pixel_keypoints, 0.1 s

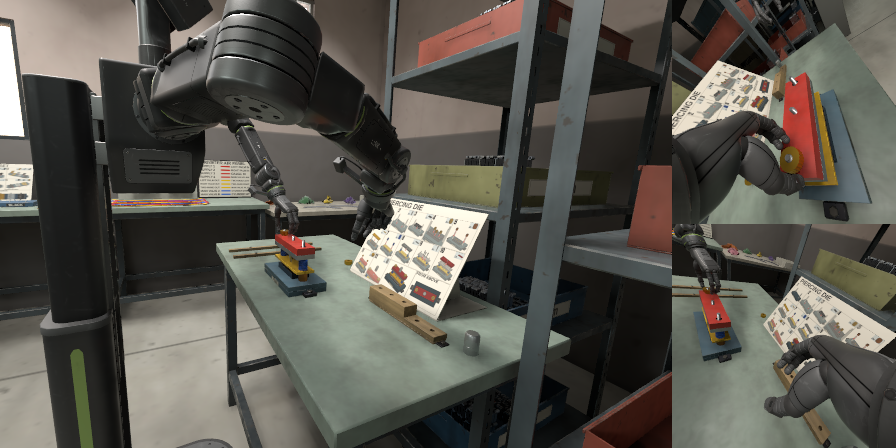R 52 20 704, -37 87 33, 44 -14 88, 40, tips 12 13 105, 20 65 106, 5 66 106, -8 34 55, -17 33 50. L -173 20 1097, -4 98 18, -83 -13 55, 43, tips 12 -11 104, 20 -67 105, 5 -67 105, -9 -34 54, -19 -33 48. Base. Camera 372, 4 -98 -18

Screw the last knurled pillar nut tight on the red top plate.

R545437500516516495528509504t500499500l500500500 L449449498443499495454502501t500501500i500499500r500500500l501500500 B500500500
